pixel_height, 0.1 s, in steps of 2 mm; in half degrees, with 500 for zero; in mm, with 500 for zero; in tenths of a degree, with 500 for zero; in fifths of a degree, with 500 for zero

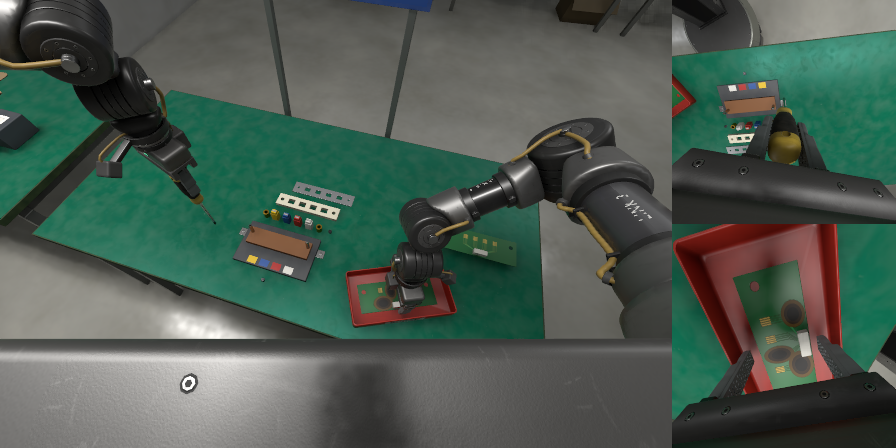R 160 718 214, 0 100 0, 12 0 -99, 88. L -301 455 354, 0 100 -1, -80 0 60, 32. Base. Head 0 60. Camera 1529, 0 87 50, 100 0 0

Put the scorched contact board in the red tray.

R402287424500500500500 L185183537500500500468 B500500500
